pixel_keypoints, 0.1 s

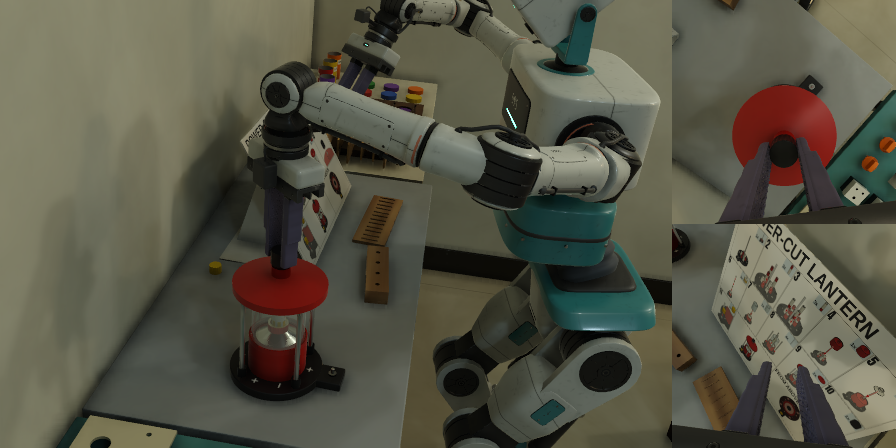R 5 -244 1655, -49 86 12, -58 -43 69, 30. L -83 43 1147, -8 87 48, 60 42 -68, 31. Base. Camera 819, 7 -88 -48

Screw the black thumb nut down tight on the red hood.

R529259500 L448433501446546509444535493 B500500500
